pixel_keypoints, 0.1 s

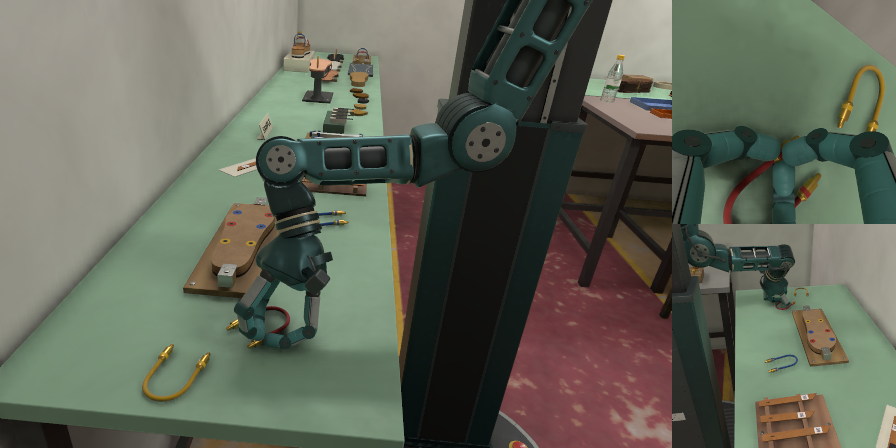R -105 159 660, -41 91 3, -91 -42 8, 6, tips 0 -13 137, 7 4 134, -12 7 136. Base. Camera 458, 6 -88 -46

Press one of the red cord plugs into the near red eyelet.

R458546494429671493416661493t500505496i499499501m507495495 B500500500
